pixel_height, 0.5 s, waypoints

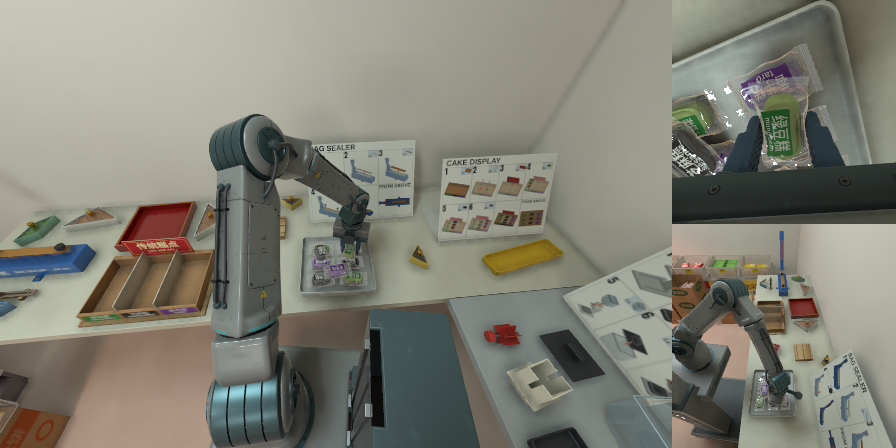R 49 673 533, 0 100 -1, 97 0 -23, 37. Base. Head -86 46. Camera 723, 0 72 70, 100 0 0

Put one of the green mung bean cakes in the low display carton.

R338229154501489497499 B500500500
